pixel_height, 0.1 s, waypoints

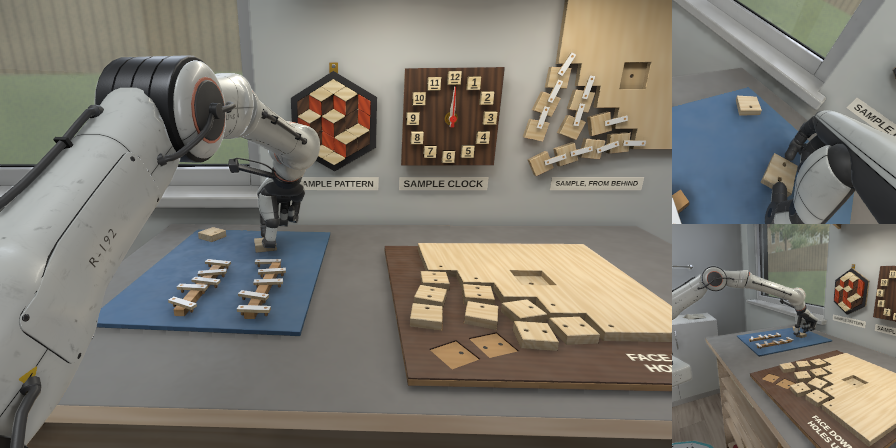R -175 365 941, -15 99 -4, -23 0 97, 24, tips 24 35 155, 23 99 157, 9 62 94, -14 58 84, -30 58 76. Base. Camera 389, 0 32 95, 100 1 0

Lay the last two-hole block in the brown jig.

R271231058500511499485t500508497i502491497m500501496r499501496l500501497 B500500500
